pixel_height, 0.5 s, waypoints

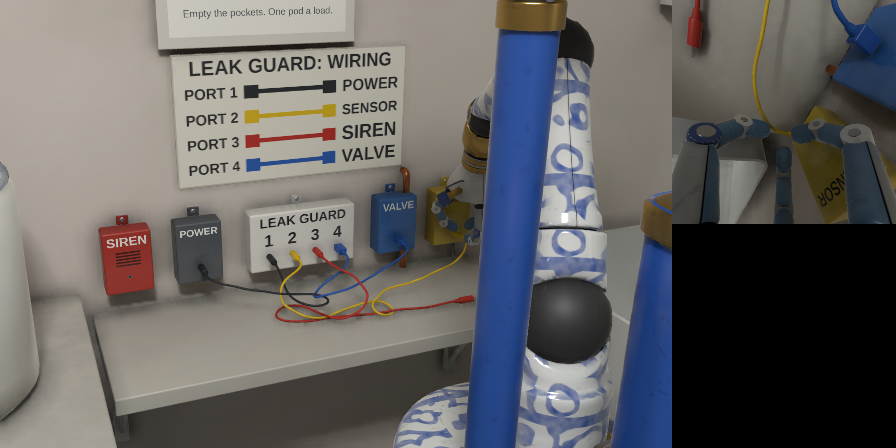R 246 525 1377, -7 96 28, -27 -29 92, 24, tips 0 -25 136, 15 9 133, -15 9 133. Camera 613, 0 35 94, 100 -1 0

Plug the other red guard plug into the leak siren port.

R460238091504562500494t500508497i500500500m500501501
